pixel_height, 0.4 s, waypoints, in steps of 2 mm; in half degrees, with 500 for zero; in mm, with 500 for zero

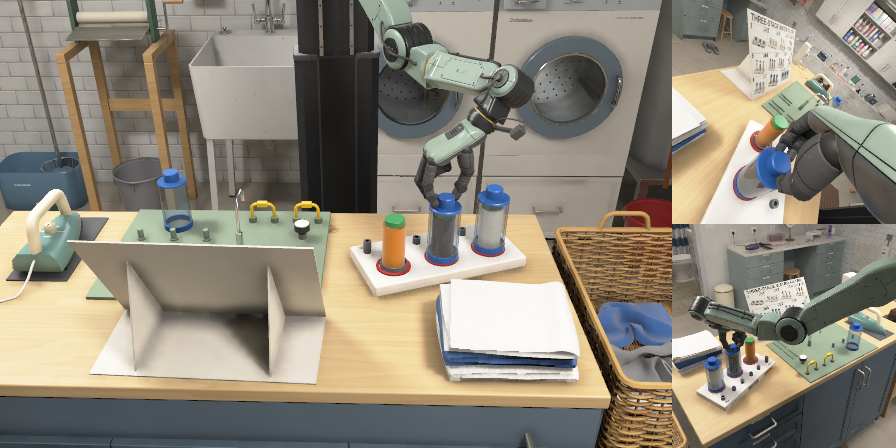R 219 684 1263, 0 100 0, -100 0 -9, 27, tips 8 32 147, 31 81 150, 8 76 148, -14 51 67. Camera 1725, -1 51 86, 100 2 0

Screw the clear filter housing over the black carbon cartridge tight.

R445197520500503500509t504495500i500507500m500506500r500499501
